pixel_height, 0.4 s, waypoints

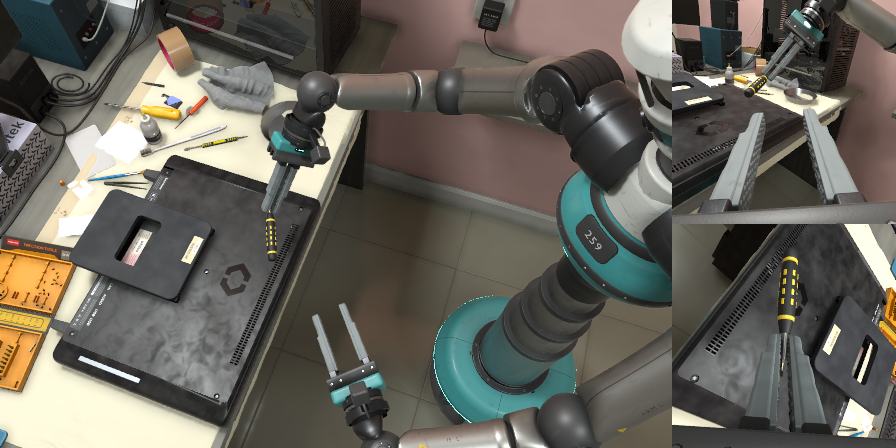R -125 944 537, -39 76 -53, -84 -53 -13, 6. L -13 929 317, -34 4 94, 92 -20 34, 36. Camera 1102, -1 88 47, 100 1 0

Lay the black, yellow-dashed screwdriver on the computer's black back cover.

R260196132487529463494 L331316172500500500500
